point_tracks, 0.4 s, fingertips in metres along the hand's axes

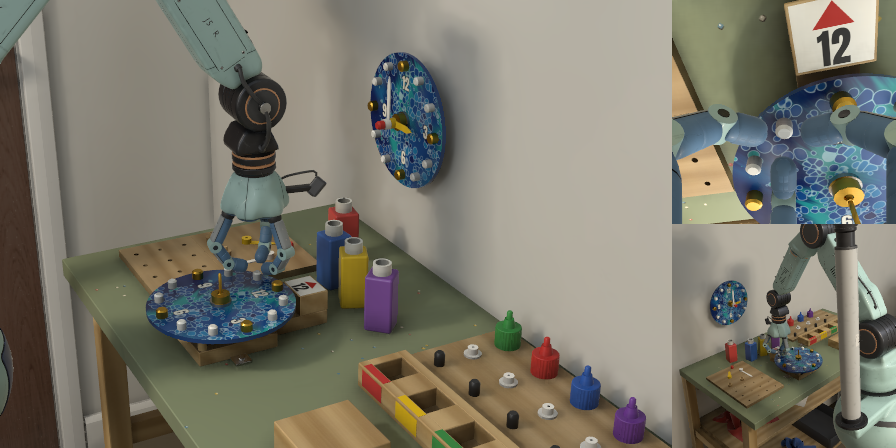R -112 63 1589, 0 91 41, -22 40 -89, 25, tips 0 -21 133, 18 11 133, -18 10 133. Base. Camera 779, 1 -91 -41
0: (253.7, 188.8, 1.540)
1: (260.3, 260.2, 1.609)
2: (251.3, 274.1, 1.569)
3 thumb: (0.000, -0.021, 0.133)
4 index: (0.018, 0.011, 0.133)
5 middle: (-0.018, 0.010, 0.133)
base: (0.000, 0.000, 0.000)

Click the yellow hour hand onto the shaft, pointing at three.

0: (250.0, 158.0, 1.579)
1: (255.9, 228.8, 1.649)
2: (248.7, 241.9, 1.608)
5 middle: (-0.019, 0.010, 0.133)
